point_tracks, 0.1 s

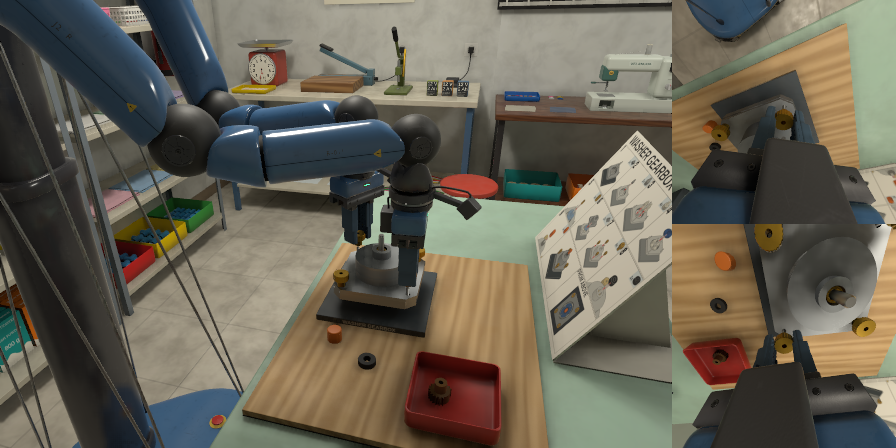R 119 80 769, 3 90 44, 23 -44 87, 26. L 42 18 900, 3 90 44, 76 -31 58, 25. Base. Camera 1367, -3 -90 -44
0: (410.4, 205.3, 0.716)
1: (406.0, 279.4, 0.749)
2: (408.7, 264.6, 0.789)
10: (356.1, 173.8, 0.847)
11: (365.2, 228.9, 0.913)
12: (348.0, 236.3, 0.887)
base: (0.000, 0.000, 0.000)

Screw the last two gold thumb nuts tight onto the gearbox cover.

0: (409.8, 206.8, 0.717)
1: (406.3, 276.3, 0.762)
2: (407.5, 269.8, 0.779)
10: (356.2, 174.8, 0.849)
11: (360.7, 231.7, 0.908)
12: (353.0, 235.1, 0.896)
